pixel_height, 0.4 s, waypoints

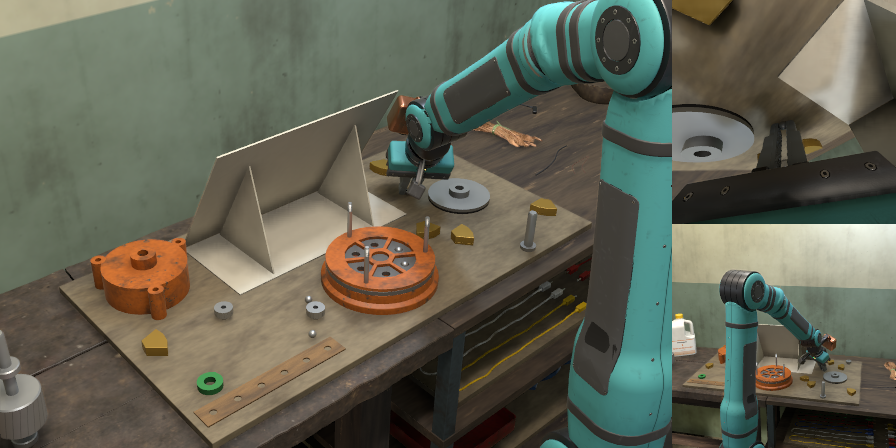R 135 811 1389, -14 86 50, -99 -11 -8, 9. Camera 841, 0 54 84, 100 0 0

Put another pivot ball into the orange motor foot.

R412178054496505499492
